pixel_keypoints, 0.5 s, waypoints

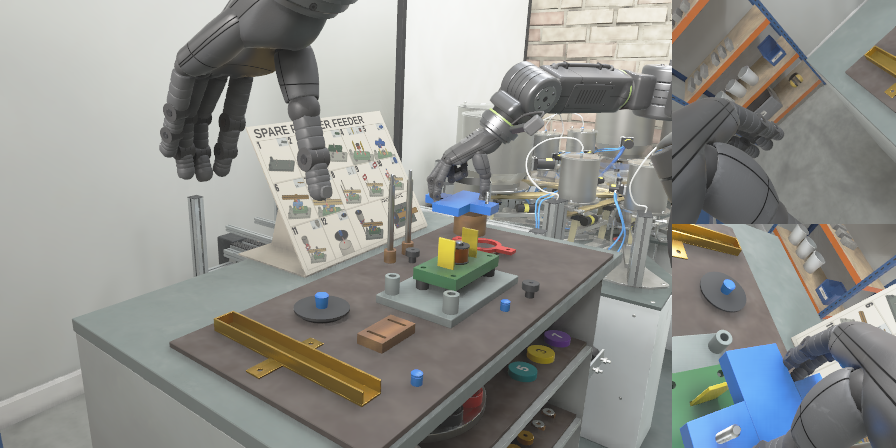R 205 -40 926, 0 96 29, -100 -3 9, 59, tips 12 6 105, 19 79 106, 6 75 105, -9 36 47, -18 35 43. L -47 -33 361, 0 96 28, 75 19 -64, 81, tips 13 10 103, 18 -89 104, 3 -90 105, -11 -90 102, -24 -88 86. Base. Camera 397, 0 -96 -29

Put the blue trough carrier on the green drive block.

R627388514641496512603494512t503529496i502485501m498485498r501498501l500500500 L419129500484439500380408500 B500500500
